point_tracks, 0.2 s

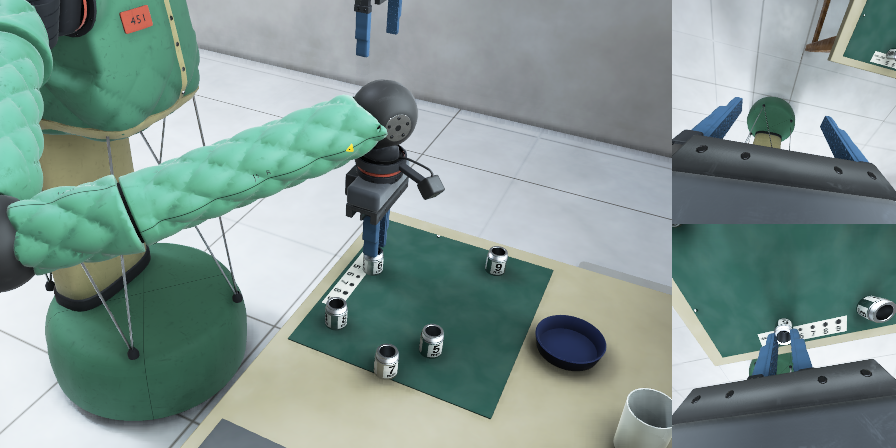R 57 28 1025, -2 81 58, -46 51 -73, 18. L 71 -313 1173, -2 82 58, -46 51 -73, 110. Camera 663, 2 -82 -58
0: (378.7, 171.7, 0.955)
1: (379.4, 235.1, 1.039)
2: (368.4, 248.9, 1.011)
10: (381.8, -37.7, 1.104)
11: (360.6, 48.7, 1.126)
12: (392.9, 24.6, 1.220)

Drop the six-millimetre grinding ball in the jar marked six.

0: (378.5, 171.4, 0.955)
1: (379.7, 234.5, 1.039)
2: (368.1, 249.1, 1.010)
10: (381.5, -37.8, 1.104)
11: (360.4, 48.6, 1.125)
12: (392.7, 24.6, 1.220)
